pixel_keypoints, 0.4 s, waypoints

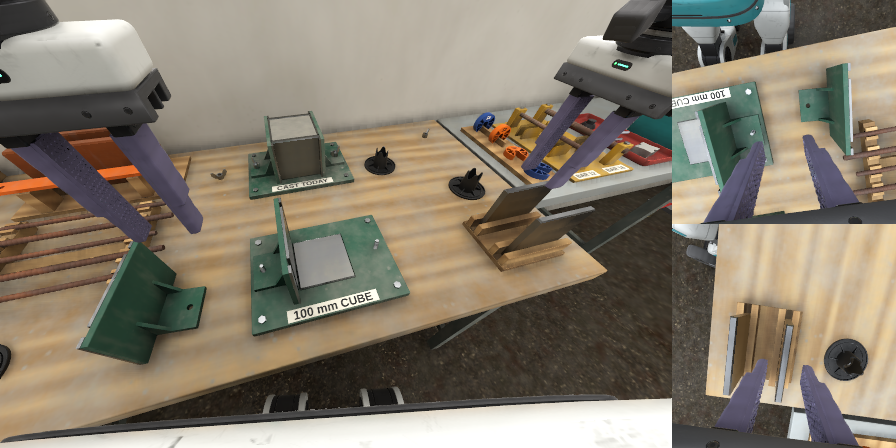R 348 -88 377, 0 64 77, -26 -74 62, 40. L -191 -1 252, 1 64 77, -98 16 -13, 46. Base. Head -3 50. Camera 1177, 0 -64 -77

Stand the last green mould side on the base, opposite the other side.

R773304500722437500692405500 L129442532222569522285557516
